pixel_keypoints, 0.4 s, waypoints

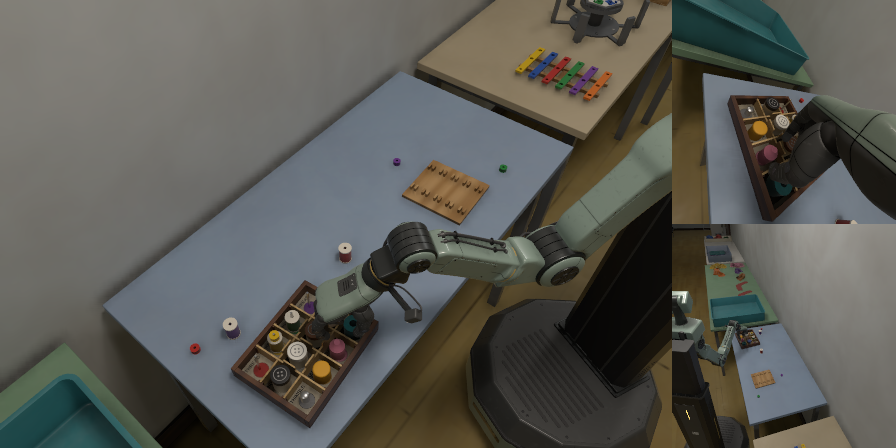R 11 213 1038, 2 64 77, -99 9 -5, 27, tips 20 24 148, 20 88 149, 8 52 88, -13 49 79. Base. Camera 1025, -4 -64 -77

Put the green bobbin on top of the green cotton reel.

R552537578559588570540589573t500500500i500499500m500500501r500500501 B500500500
